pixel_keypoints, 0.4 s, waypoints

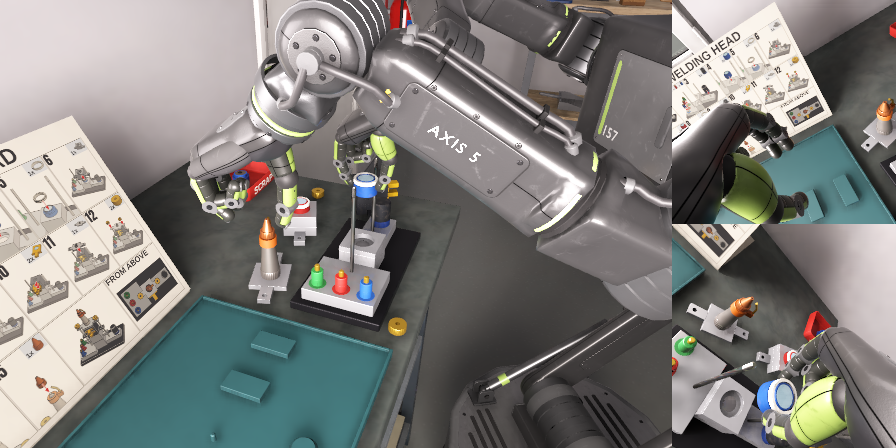R 42 -64 739, 6 75 66, -93 -19 30, 18, tips 16 23 124, 15 68 125, 7 45 63, -10 43 56, -22 42 51. L -83 -14 515, 5 74 67, 93 20 -30, 44, tips 15 -17 124, 24 -76 125, 6 -76 126, -10 -41 66, -21 -39 59. Base. Camera 507, 1 -85 -53

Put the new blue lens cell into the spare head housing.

R525390548534489547519484540t500515496i501485496m500500500r500500500l501499501 L398322500449487498391468501t500500500m500500500r500500500l500500499 B500500500
